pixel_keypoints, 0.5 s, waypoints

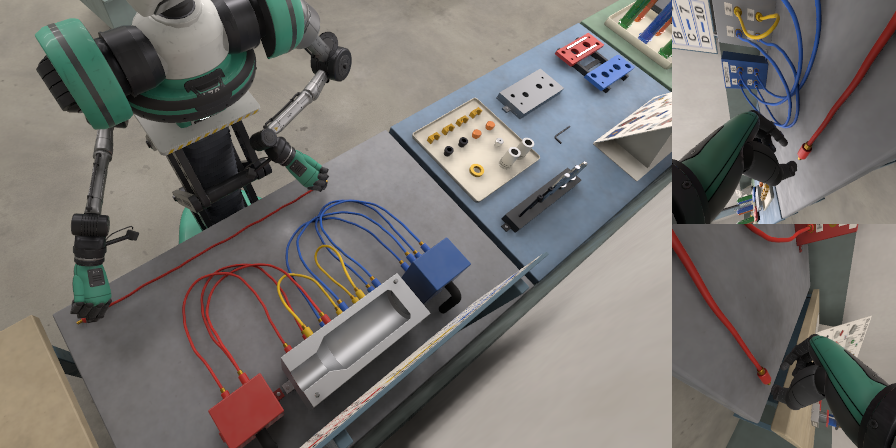R -598 209 978, -61 66 43, 59 74 -31, 14, tips 15 26 125, 15 68 125, 6 44 74, -10 40 66, -21 39 60. L -49 -132 1217, 45 1 89, -60 -73 31, 15, tips 15 -26 125, 15 -68 125, 6 -43 74, -10 -40 66, -21 -39 59. Base. Camera 1068, 10 -45 -89

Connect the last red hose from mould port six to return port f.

R275589532255626529259639532t500499500i500500500m500499500r500500500l500500500 L459436526476435524484450522t500501499i500500500m500500500r500500500l500500500 B500500500
